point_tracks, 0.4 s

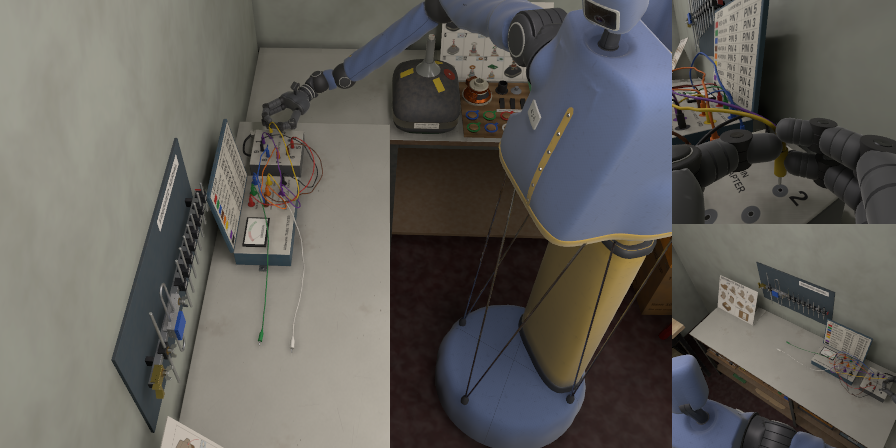R -226 -334 2335, -63 64 -43, -77 -46 44, 0, tips 0 -13 159, 15 3 160, -15 11 161. Base. Camera 2503, -2 -64 -77
0: (291.6, 104.1, 2.387)
1: (270.3, 125.5, 2.331)
2: (266.0, 123.1, 2.340)
3: (0.000, -0.013, 0.159)
4: (0.015, 0.003, 0.160)
5: (-0.015, 0.011, 0.161)
base: (0.000, 0.000, 0.000)

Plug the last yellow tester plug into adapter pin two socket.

0: (291.8, 106.4, 2.393)
1: (270.5, 127.9, 2.337)
2: (266.2, 125.4, 2.345)
3: (0.000, -0.003, 0.153)
4: (0.015, -0.004, 0.155)
5: (-0.015, 0.001, 0.156)
